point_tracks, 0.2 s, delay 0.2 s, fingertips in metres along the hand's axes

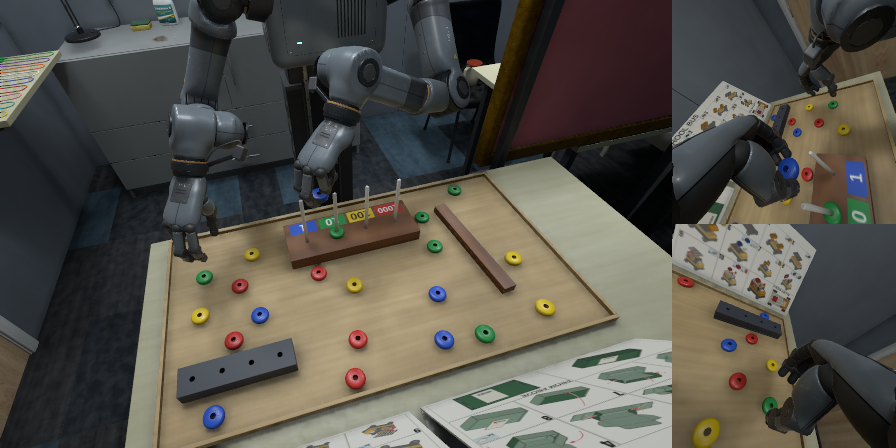R -258 37 695, 5 68 73, -24 72 -65, 48, tips 17 15 124, 26 79 124, 6 79 125, -13 40 66. L -33 -62 669, 4 69 72, 58 -61 55, 29, tips 17 -23 124, 25 -68 125, 6 -67 125, -14 -43 56. Base. Camera 631, -4 -69 -72
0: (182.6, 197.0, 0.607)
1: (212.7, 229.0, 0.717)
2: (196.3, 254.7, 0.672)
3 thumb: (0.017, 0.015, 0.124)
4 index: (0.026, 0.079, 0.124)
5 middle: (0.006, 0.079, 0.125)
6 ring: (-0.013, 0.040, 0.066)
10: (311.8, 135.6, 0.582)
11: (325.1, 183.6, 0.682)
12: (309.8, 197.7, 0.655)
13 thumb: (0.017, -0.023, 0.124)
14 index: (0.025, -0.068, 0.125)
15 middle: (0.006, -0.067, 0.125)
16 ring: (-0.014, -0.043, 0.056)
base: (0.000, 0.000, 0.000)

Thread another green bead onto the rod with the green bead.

0: (178.0, 230.8, 0.653)
1: (207.8, 256.4, 0.763)
2: (189.6, 281.6, 0.719)
4 index: (0.027, 0.079, 0.124)
5 middle: (0.006, 0.078, 0.124)
10: (290.8, 132.9, 0.591)
11: (302.8, 182.3, 0.688)
12: (295.0, 193.0, 0.666)
13 thumb: (0.018, -0.036, 0.121)
14 index: (0.024, -0.062, 0.123)
15 middle: (0.006, -0.061, 0.123)
